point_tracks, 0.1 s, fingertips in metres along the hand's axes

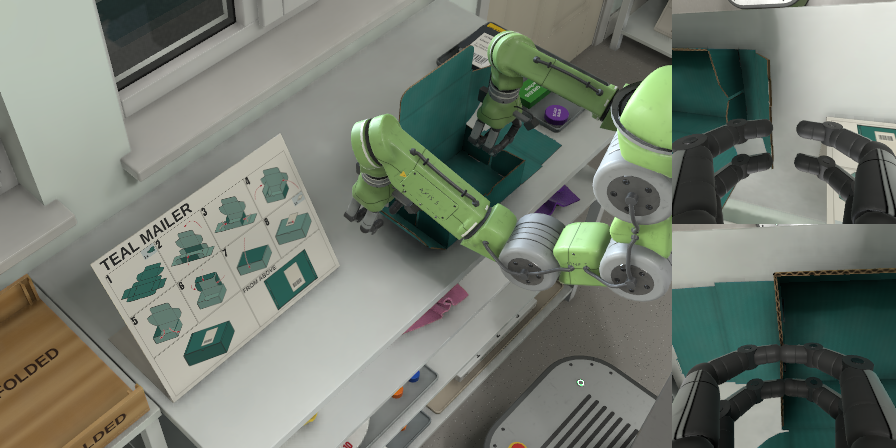R 331 -164 1854, -1 63 77, -71 54 -46, 0, tips 18 -8 130, 18 3 129, -18 6 129, -18 -5 128. L 80 -20 1628, 5 44 89, -69 66 -29, 20, tips 18 18 131, 18 -18 131, -18 -18 131, -18 18 131. Base. Camera 1370, 0 -65 -76
0: (499.9, 103.9, 1.762)
1: (494.0, 143.4, 1.859)
2: (488.1, 148.1, 1.850)
3 thumb: (0.018, -0.008, 0.130)
4 index: (0.018, 0.003, 0.129)
5 middle: (-0.018, 0.006, 0.129)
6 ring: (-0.018, -0.005, 0.128)
10: (377.8, 180.7, 1.520)
11: (370.6, 219.2, 1.622)
12: (385.3, 204.9, 1.634)
13 thumb: (0.018, 0.018, 0.131)
14 index: (0.018, -0.018, 0.131)
15 middle: (-0.018, -0.018, 0.131)
16 ring: (-0.018, 0.018, 0.131)
base: (0.000, 0.000, 0.000)

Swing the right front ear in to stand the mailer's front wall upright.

0: (498.9, 109.2, 1.773)
1: (494.0, 148.8, 1.869)
2: (488.2, 153.5, 1.860)
3 thumb: (0.018, -0.003, 0.128)
4 index: (0.018, -0.004, 0.126)
5 middle: (-0.018, -0.004, 0.126)
6 ring: (-0.018, 0.004, 0.125)
10: (360.2, 203.2, 1.523)
11: (355.9, 239.2, 1.626)
12: (373.1, 221.5, 1.638)
13 thumb: (0.018, 0.022, 0.131)
14 index: (0.018, -0.022, 0.131)
15 middle: (-0.018, -0.022, 0.131)
16 ring: (-0.018, 0.022, 0.131)
